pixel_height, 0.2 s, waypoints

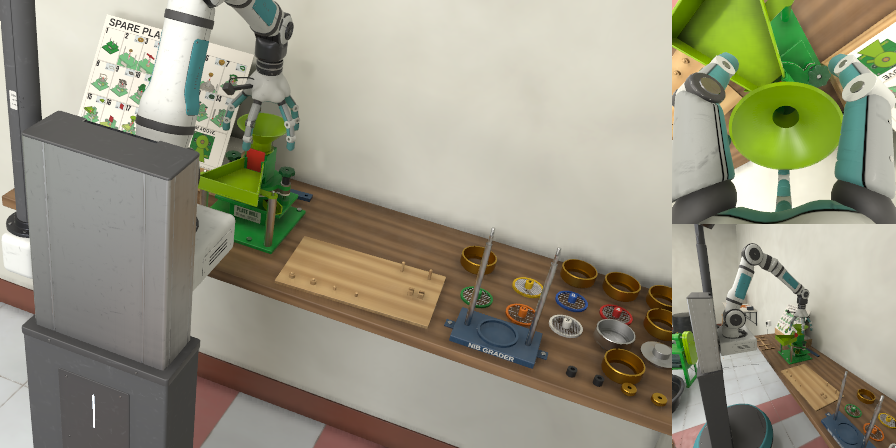R -54 883 1767, 0 100 1, 36 0 93, 155, tips 0 -86 147, 81 -26 146, 50 69 147, -50 69 146, -81 -26 147. Base. Camera 1119, 7 53 84, 99 -13 0

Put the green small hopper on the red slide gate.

R262129237500500500498t500502500i499500500m499499500r501499500l500500500 B500500500
